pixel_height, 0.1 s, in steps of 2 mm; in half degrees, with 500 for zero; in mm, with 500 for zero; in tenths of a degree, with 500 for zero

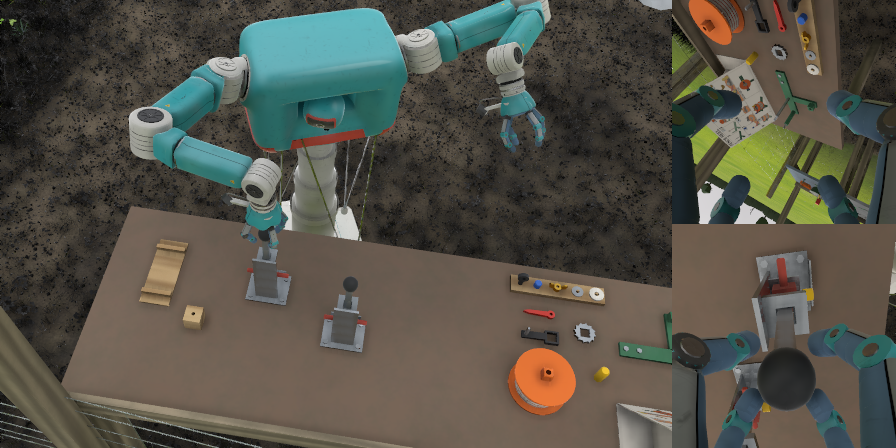R -97 1362 888, 1 100 0, 87 0 49, 46, tips 0 -29 123, 29 0 123, 0 30 123, -29 0 123. L 547 1266 1126, 35 70 -62, -34 71 62, 74, tips 0 44 123, 43 0 123, 0 -43 123, -43 0 123. Base. Camera 2458, 4 83 56, 100 -5 0

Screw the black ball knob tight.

R264233548499440500500t500500500i500500500m500500500r500500500 L525140596500500500501t500500500i500500500m500500500r500500500 B500500500
